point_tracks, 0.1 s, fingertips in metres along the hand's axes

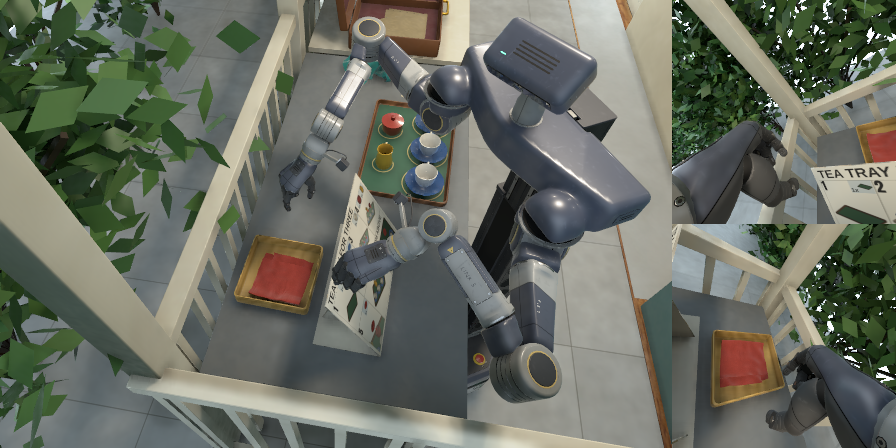R -103 -64 1308, 0 58 82, -79 50 -35, 38, tips 15 11 124, 15 83 126, 7 44 74, -10 40 66, -21 39 59. L 28 120 1009, -29 61 74, 92 -3 39, 21, tips 15 -21 124, 15 -72 126, 7 -43 74, -10 -40 66, -21 -39 59. Base. Camera 1270, 0 -57 -82
0: (295.3, 171.8, 1.210)
1: (306.6, 195.3, 1.318)
2: (289.7, 205.3, 1.298)
3 thumb: (0.015, 0.011, 0.124)
4 index: (0.015, 0.083, 0.126)
5 middle: (0.007, 0.044, 0.074)
6 ring: (-0.010, 0.040, 0.066)
7 little: (-0.021, 0.039, 0.059)
10: (366.7, 247.2, 0.920)
11: (356.3, 277.9, 1.017)
12: (338.9, 279.4, 1.001)
13 thumb: (0.015, -0.021, 0.124)
14 index: (0.015, -0.072, 0.126)
15 middle: (0.007, -0.043, 0.074)
16 ring: (-0.010, -0.040, 0.066)
17 little: (-0.021, -0.039, 0.059)
base: (0.000, 0.000, 0.000)

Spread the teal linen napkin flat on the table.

0: (296.1, 170.6, 1.213)
1: (308.0, 194.0, 1.321)
2: (289.8, 204.2, 1.301)
3 thumb: (0.015, 0.008, 0.124)
4 index: (0.015, 0.085, 0.126)
7 little: (-0.021, 0.040, 0.058)
10: (366.5, 247.4, 0.920)
11: (356.1, 278.0, 1.017)
12: (338.9, 279.6, 1.001)
13 thumb: (0.015, -0.022, 0.124)
15 middle: (0.006, -0.043, 0.073)
17 little: (-0.022, -0.039, 0.059)
